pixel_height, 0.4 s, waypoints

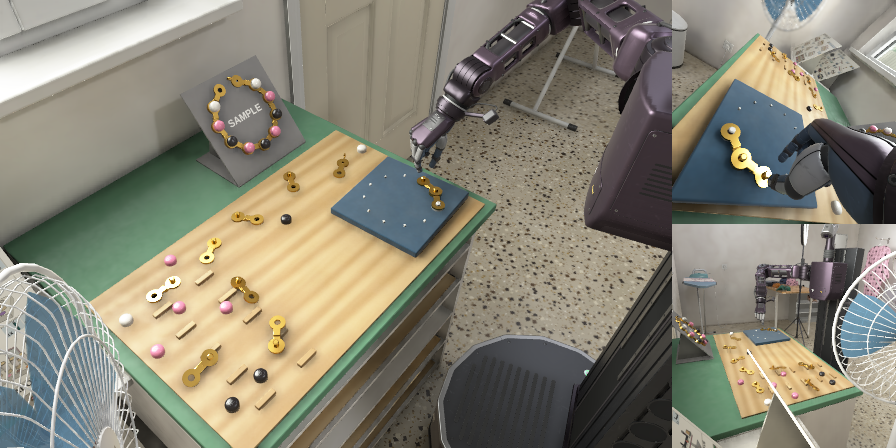R 189 723 884, 0 100 -1, -88 0 -47, 10, tips 12 24 104, 12 55 106, 6 37 57, -8 34 50, -18 33 45. Base. Camera 793, 0 71 70, 100 0 0

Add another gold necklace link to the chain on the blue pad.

R425164073502500500499t500500500i500500500m500501504r500501504l501500504
